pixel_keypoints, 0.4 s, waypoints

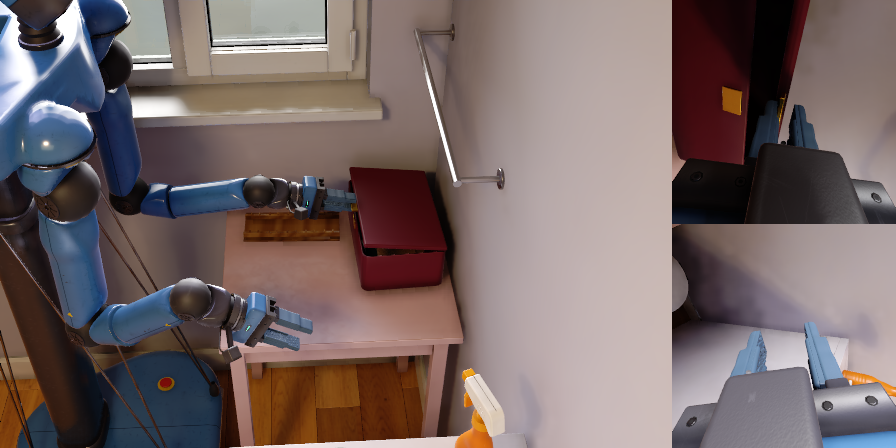R -69 211 1610, 87 34 36, 49 -68 -55, 42. L 33 -53 2052, 97 10 23, 23 -75 -62, 15. Base. Camera 1468, 0 -75 -66

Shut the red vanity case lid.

R406635500 L464467506512467506510480504 B500500500
